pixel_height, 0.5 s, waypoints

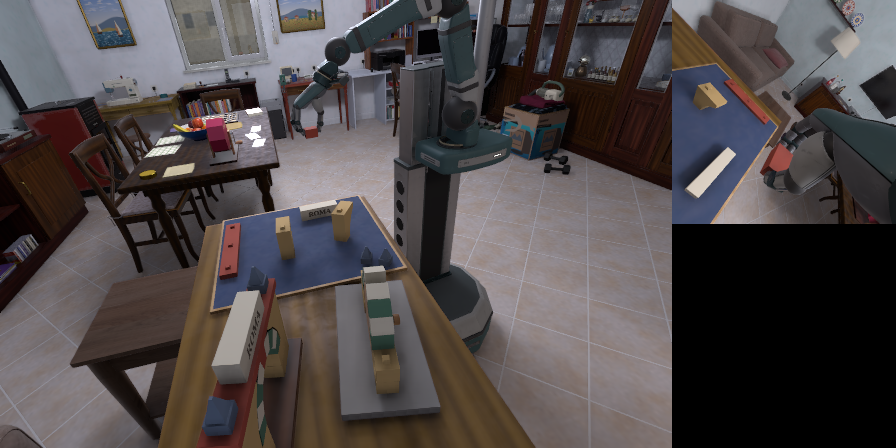R -110 287 1036, -1 100 4, -97 0 -26, 35, tips 15 20 124, 21 69 126, 4 70 125. Base. Camera 589, -5 53 85, 100 9 0

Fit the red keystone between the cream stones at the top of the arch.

R309128303500500500485t501515497i500490498m501496499 B547502559
